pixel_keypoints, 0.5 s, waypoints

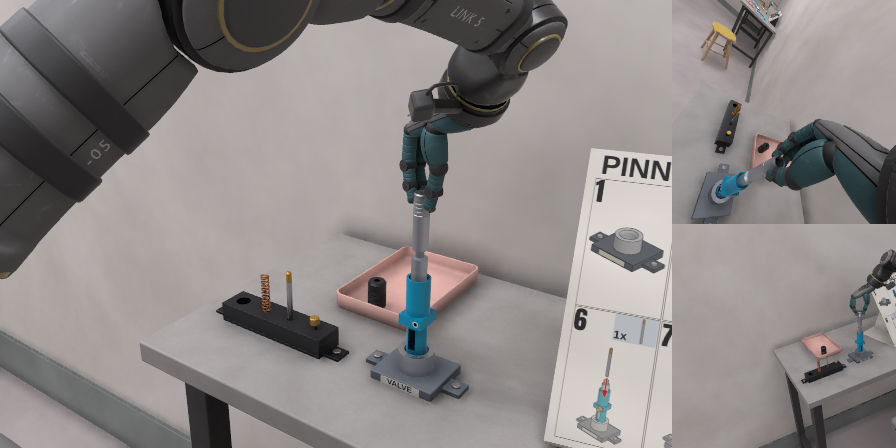R 92 -30 744, -2 91 41, -36 -39 85, 10, tips 13 27 105, 20 51 106, 6 49 106. Base. Camera 1284, -1 -92 -39

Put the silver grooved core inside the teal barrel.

R592391538589556543580543530t500509497i499492497m500498499 B500500500
